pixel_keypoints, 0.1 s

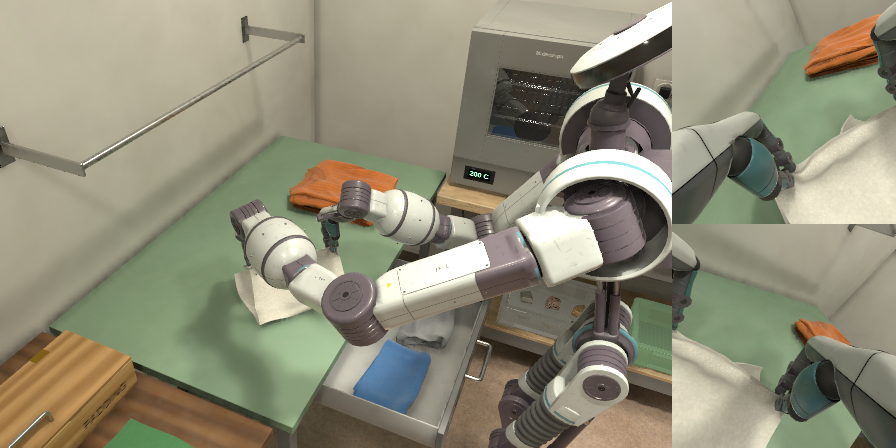R -13 61 1726, -2 83 56, -35 -53 77, 0, tips 22 46 154, 30 66 156, 6 63 154. L -238 106 1661, -1 83 56, 34 53 -78, 0, tips 23 -45 153, 34 -63 155, 7 -60 153. Base. Camera 1938, 1 -82 -57

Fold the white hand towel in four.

R496476490497528490494523490t503532486i500479490m501491496 L415500487420555488418549488t501472488i494519491m500506497 B500500500
